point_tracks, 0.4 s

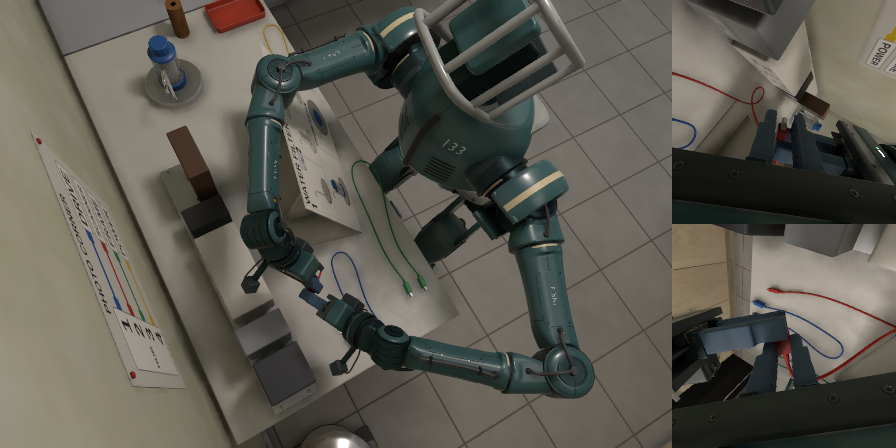R -48 125 957, 37 55 75, -75 -29 59, 16. L -55 150 955, -72 -33 61, -43 -48 -77, 18. Base. Camera 1134, 7 -34 -94
0: (285.0, 254.5, 0.868)
1: (318.0, 287.0, 0.947)
2: (305.3, 280.6, 0.968)
10: (352.0, 323.5, 0.882)
11: (303.7, 293.3, 0.940)
12: (312.5, 299.8, 0.969)
base: (0.000, 0.000, 0.000)

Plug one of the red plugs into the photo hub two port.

0: (285.1, 255.3, 0.870)
1: (314.4, 286.5, 0.954)
2: (307.2, 282.7, 0.966)
10: (366.6, 332.9, 0.860)
11: (316.3, 301.3, 0.919)
12: (324.9, 307.8, 0.948)
